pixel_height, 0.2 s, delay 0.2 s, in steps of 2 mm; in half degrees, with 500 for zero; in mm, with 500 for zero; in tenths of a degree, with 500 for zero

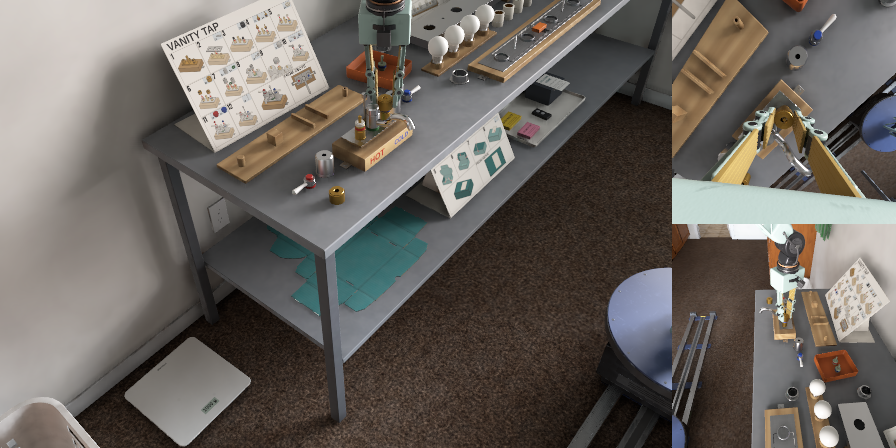R 81 917 1432, 0 100 0, 99 0 -12, 36. Base. Camera 1842, -3 69 72, 100 5 0

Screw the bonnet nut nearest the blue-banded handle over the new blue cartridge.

R384098458500500500493 B500500500
